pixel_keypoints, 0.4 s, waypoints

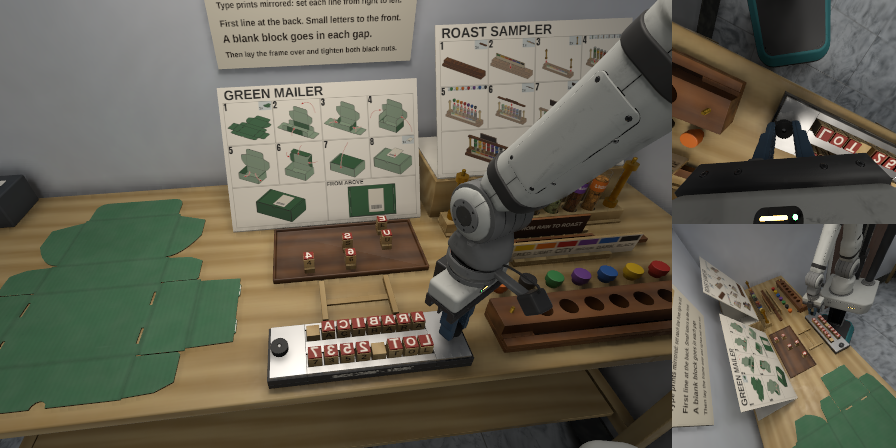R 180 154 556, 2 78 63, -80 39 -46, 23. Base. Camera 521, -1 -77 -63

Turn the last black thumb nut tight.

R633567500623652477609647522 B500500500
